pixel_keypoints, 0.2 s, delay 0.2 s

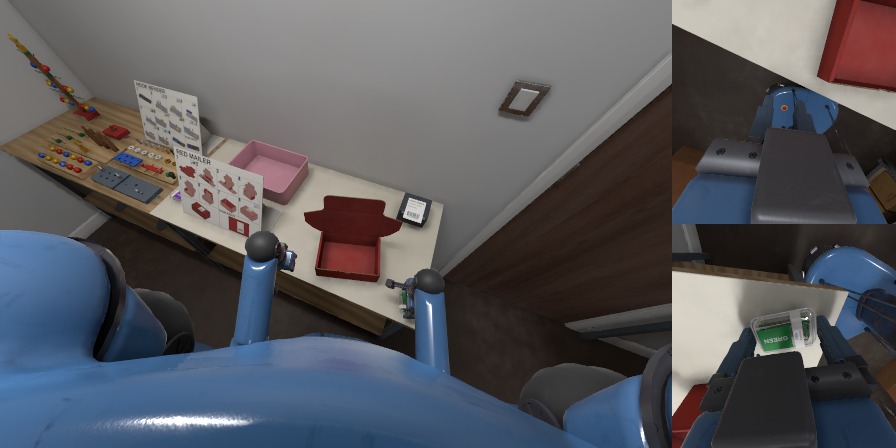R 255 281 805, 0 54 84, -11 84 -53, 88. L -163 137 728, 3 38 93, 99 13 -8, 30. Base. Camera 848, 0 -54 -84

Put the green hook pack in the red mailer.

R579601501569595497570636504 B500500500
